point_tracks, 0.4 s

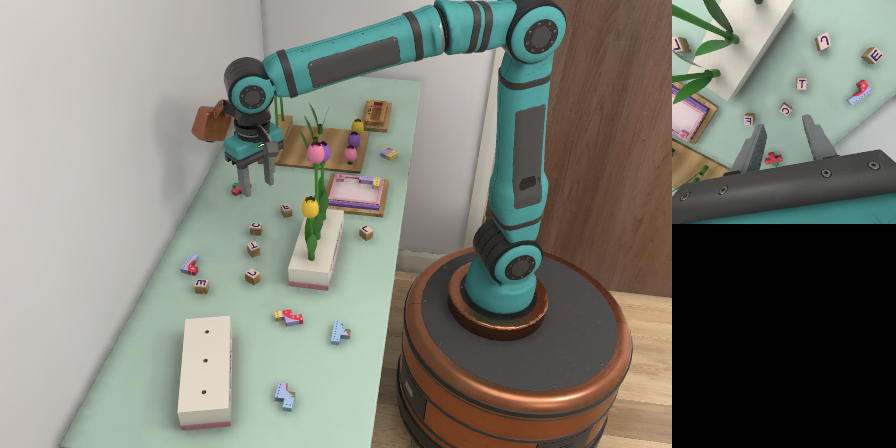R -160 -81 1373, 0 77 64, -73 43 -52, 48. Base. Camera 949, 0 -78 -63
0: (252.2, 133.1, 1.296)
1: (269.9, 176.7, 1.391)
2: (243.3, 190.1, 1.355)
base: (0.000, 0.000, 0.000)

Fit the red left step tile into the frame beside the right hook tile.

0: (258.1, 186.7, 1.181)
1: (279.4, 233.9, 1.267)
2: (244.9, 243.5, 1.245)
